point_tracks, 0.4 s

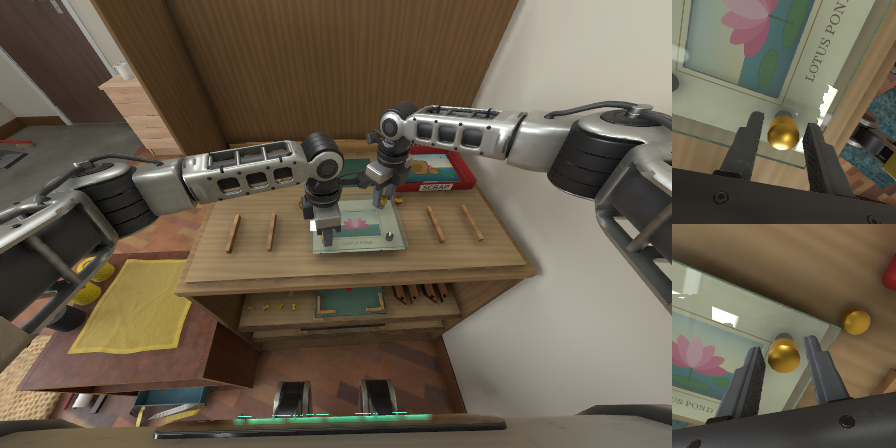R 125 -68 600, 0 64 77, 78 -49 40, 36. L -23 23 526, 0 63 78, 18 76 -62, 36. Base. Camera 1273, 0 -63 -78
0: (390.0, 159.4, 0.507)
1: (374.2, 202.4, 0.589)
2: (388.7, 193.1, 0.611)
10: (323.1, 195.8, 0.432)
11: (327.1, 242.6, 0.508)
12: (323.5, 223.7, 0.543)
base: (0.000, 0.000, 0.000)

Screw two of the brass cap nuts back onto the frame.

0: (390.0, 159.5, 0.507)
1: (384.0, 205.2, 0.582)
2: (379.3, 190.6, 0.617)
10: (322.9, 195.8, 0.432)
11: (336.1, 236.8, 0.518)
12: (314.5, 229.0, 0.533)
